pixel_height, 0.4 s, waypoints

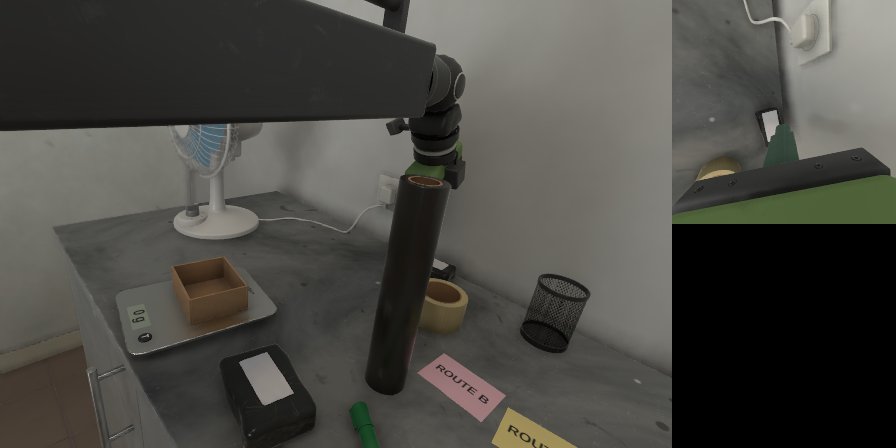R 202 227 607, 26 91 33, 55 -42 72, 0. Camera 327, 4 38 93, 99 -11 0

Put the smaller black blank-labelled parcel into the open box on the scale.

R427246053499500501501
